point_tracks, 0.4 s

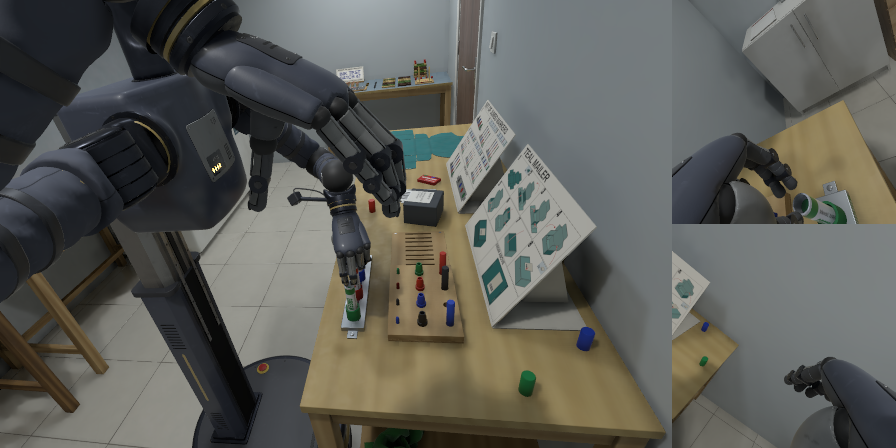R -13 -25 311, 13 85 52, 98 -5 -17, 96, tips 15 -12 123, 21 106 124, 4 106 125, -13 107 122, -28 104 102. L 28 114 803, 15 86 49, -10 -48 87, 20, tips 15 -29 125, 24 -64 126, 7 -64 126, -10 -40 62, -22 -40 57. Base. Camera 657, -13 -85 -52
0: (293.3, 40.9, 0.249)
1: (257.0, 197.9, 0.321)
2: (387.4, 189.3, 0.302)
3: (0.015, -0.012, 0.123)
4: (0.021, 0.106, 0.124)
5: (0.004, 0.106, 0.125)
6: (-0.013, 0.107, 0.122)
7: (-0.028, 0.104, 0.102)
10: (339.5, 228.3, 0.743)
11: (346.2, 268.4, 0.820)
12: (348.6, 279.2, 0.785)
13: (0.015, -0.029, 0.125)
14: (0.024, -0.064, 0.126)
15: (0.007, -0.064, 0.126)
16: (-0.010, -0.040, 0.062)
17: (-0.022, -0.040, 0.057)
base: (0.000, 0.000, 0.000)

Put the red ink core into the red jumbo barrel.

0: (293.8, 40.9, 0.249)
1: (257.3, 197.9, 0.322)
2: (387.7, 189.3, 0.302)
10: (368.1, 210.9, 0.755)
11: (371.5, 251.0, 0.835)
12: (375.6, 262.8, 0.794)
13: (0.015, -0.025, 0.125)
14: (0.024, -0.067, 0.126)
15: (0.007, -0.068, 0.125)
16: (-0.010, -0.040, 0.066)
17: (-0.021, -0.039, 0.059)
